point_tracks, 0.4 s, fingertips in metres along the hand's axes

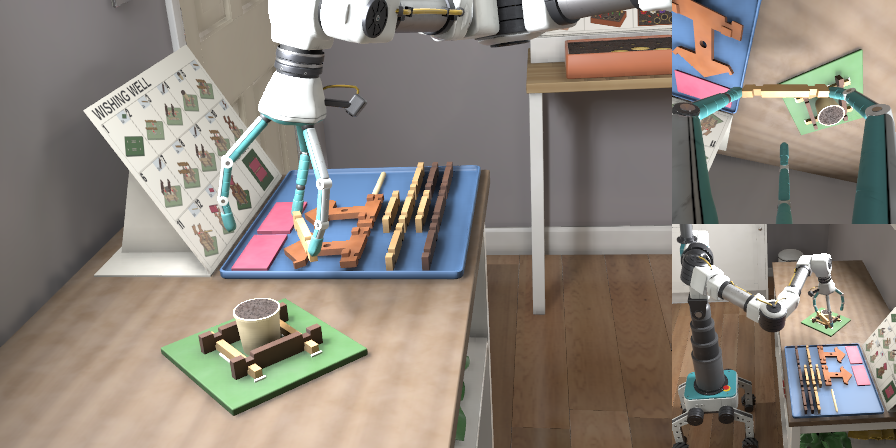R -77 2 1212, -15 93 33, -31 27 -91, 127, tips 0 -74 200, 66 40 200, -51 30 200. Base. Camera 1383, -10 -92 -38
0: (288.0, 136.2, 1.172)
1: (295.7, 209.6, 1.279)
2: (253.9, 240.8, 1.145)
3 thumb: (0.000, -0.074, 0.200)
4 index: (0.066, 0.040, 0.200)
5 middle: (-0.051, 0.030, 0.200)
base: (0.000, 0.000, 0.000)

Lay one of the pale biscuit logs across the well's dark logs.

0: (230.7, 139.3, 1.079)
1: (229.5, 222.2, 1.175)
2: (209.9, 253.3, 1.048)
3 thumb: (0.000, -0.065, 0.201)
4 index: (0.056, 0.028, 0.201)
